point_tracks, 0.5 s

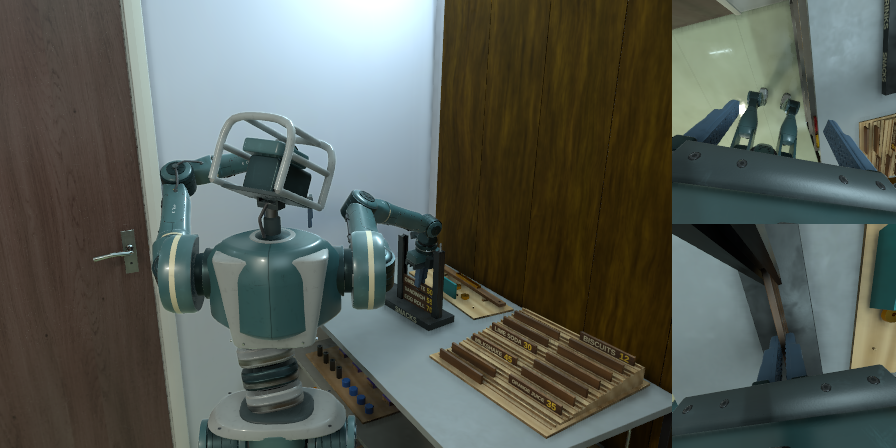R 272 190 1940, -8 89 46, 84 -18 51, 7. L -136 -2 1725, 1 95 32, 100 -2 2, 110. Base. Camera 918, -1 -95 -32
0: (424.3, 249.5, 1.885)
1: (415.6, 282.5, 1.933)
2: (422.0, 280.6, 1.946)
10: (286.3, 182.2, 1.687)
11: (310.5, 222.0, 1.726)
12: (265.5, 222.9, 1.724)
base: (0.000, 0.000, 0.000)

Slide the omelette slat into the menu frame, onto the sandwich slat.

0: (424.1, 251.4, 1.886)
1: (413.9, 284.8, 1.931)
2: (423.6, 281.8, 1.952)
10: (286.3, 182.2, 1.687)
11: (310.4, 222.0, 1.726)
12: (265.4, 222.9, 1.724)
